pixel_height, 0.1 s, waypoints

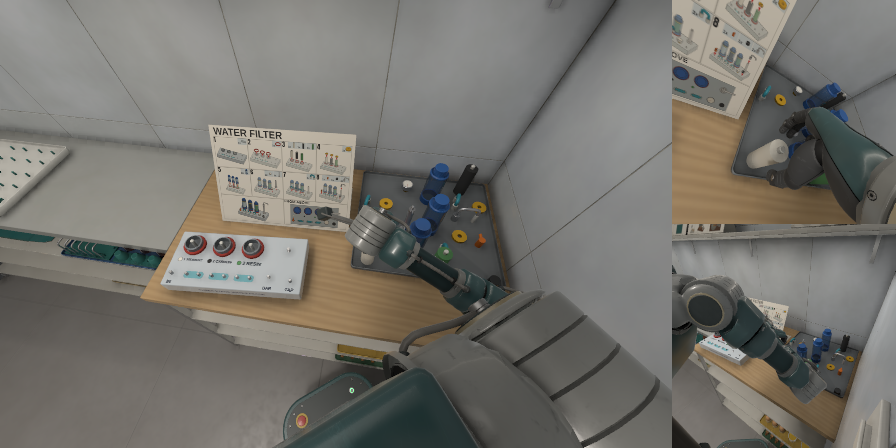R 90 593 359, 1 100 0, 40 -1 92, 61, tips 15 8 124, 24 84 126, 7 84 125, -10 40 66, -22 39 60. Base. Head -27 56. Camera 725, 0 83 56, 100 0 0

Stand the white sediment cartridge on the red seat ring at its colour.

R369240116500499499496t500501500i499500500m500499500r500500500l500500500 B500500500 E500500
